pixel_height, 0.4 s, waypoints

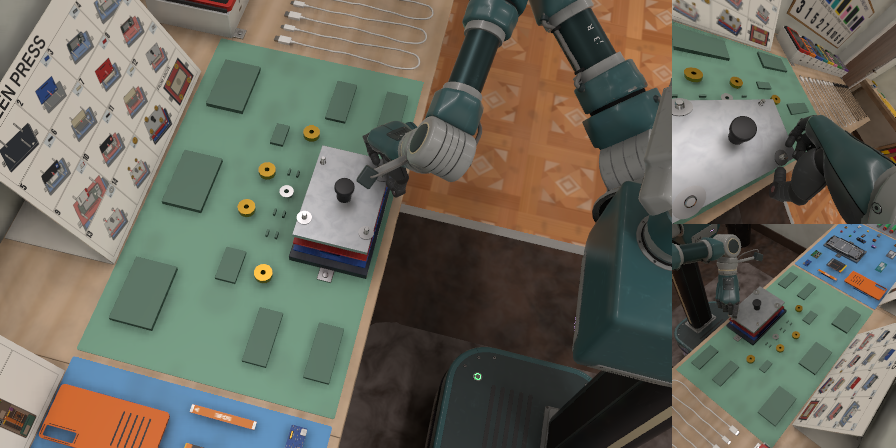R 99 982 648, 1 100 0, -45 0 89, 20, tips 17 23 107, 17 71 108, 6 44 74, -10 41 64, -21 39 59. Base. Camera 1051, 2 87 49, 100 -2 0

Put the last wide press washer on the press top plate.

R383168088500500500501t499500500i500500500m500500501r500499501l500500500 B500500500
